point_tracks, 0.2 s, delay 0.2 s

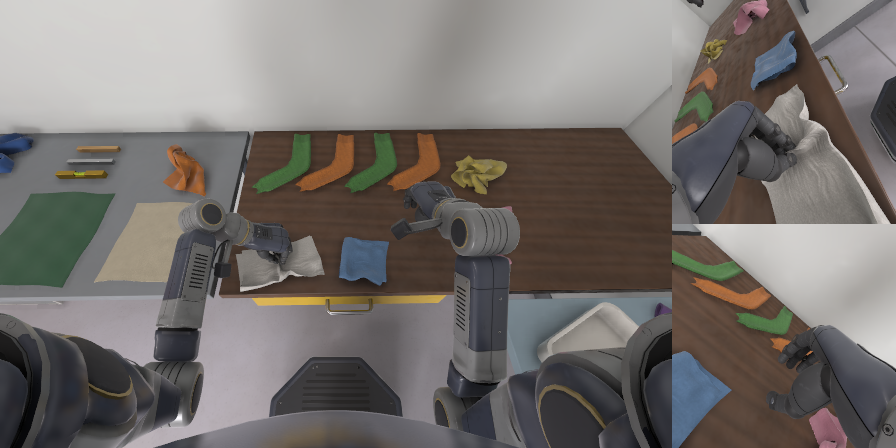R 171 -19 614, -3 36 93, -10 -93 36, 40, tips 15 19 125, 21 74 125, 4 74 125, -13 75 122, -28 77 109. L -148 92 717, 0 53 85, -98 16 -10, 0, tips 16 -38 124, 22 -52 126, 5 -49 126, -13 -47 121, -28 -49 110. Base. Head 0 57. Camera 1470, 0 -54 -84
0: (430.2, 189.2, 0.502)
1: (414.3, 227.2, 0.604)
2: (408.8, 202.4, 0.625)
3: (0.015, 0.019, 0.125)
4: (0.021, 0.074, 0.125)
5: (0.004, 0.074, 0.125)
6: (-0.013, 0.075, 0.122)
7: (-0.028, 0.077, 0.109)
10: (269.1, 235.8, 0.616)
11: (274.7, 258.9, 0.716)
12: (282.3, 257.6, 0.718)
13: (0.016, -0.038, 0.124)
14: (0.022, -0.052, 0.126)
15: (0.005, -0.049, 0.126)
16: (-0.013, -0.047, 0.121)
17: (-0.028, -0.049, 0.110)
base: (0.000, 0.000, 0.000)
head: (-0.001, 1.001)

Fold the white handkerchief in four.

0: (430.2, 189.2, 0.502)
1: (414.4, 227.3, 0.603)
2: (408.8, 202.4, 0.625)
3: (0.015, 0.019, 0.124)
5: (0.004, 0.074, 0.126)
7: (-0.028, 0.076, 0.109)
10: (269.1, 235.7, 0.615)
11: (274.6, 259.0, 0.716)
12: (282.3, 257.7, 0.718)
13: (0.021, -0.078, 0.102)
14: (0.018, -0.027, 0.114)
15: (0.005, -0.036, 0.119)
16: (-0.013, -0.048, 0.121)
